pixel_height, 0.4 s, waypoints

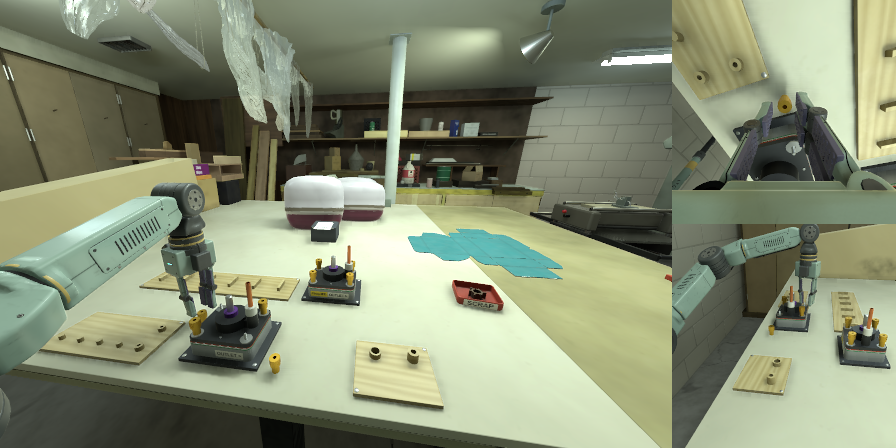R -318 325 450, 0 100 0, 43 0 90, 29. Base. Camera 378, 0 28 96, 100 0 0

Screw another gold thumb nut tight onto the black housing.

R199307042500500500500 B500500500
